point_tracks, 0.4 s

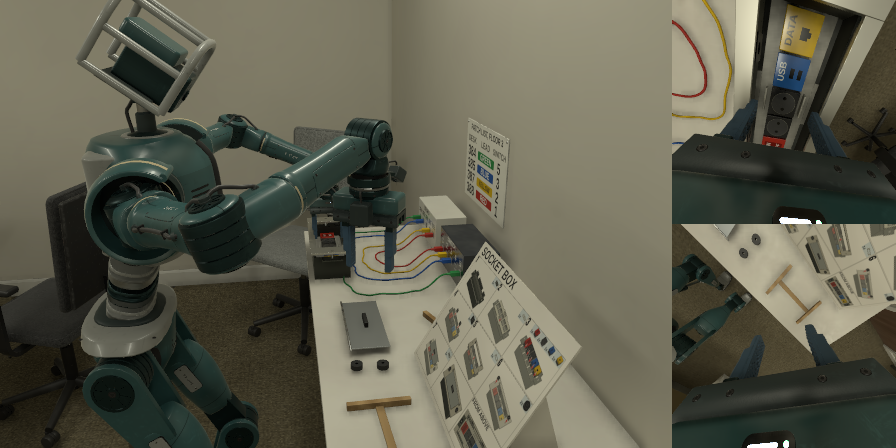R 57 63 981, 3 94 34, 91 11 -40, 58. L -22 30 1795, 2 94 33, -100 5 -7, 71. Base. Camera 728, -3 -94 -34
0: (368.0, 191.9, 0.940)
1: (347.6, 257.0, 0.997)
2: (390.9, 263.5, 0.965)
10: (326.9, 195.4, 1.755)
11: (313.1, 233.5, 1.792)
12: (342.5, 232.1, 1.798)
base: (0.000, 0.000, 0.000)

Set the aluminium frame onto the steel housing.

0: (368.0, 191.8, 0.940)
1: (347.6, 256.9, 0.996)
2: (390.9, 263.4, 0.965)
10: (327.0, 198.4, 1.760)
11: (307.0, 236.5, 1.796)
12: (348.9, 234.5, 1.805)
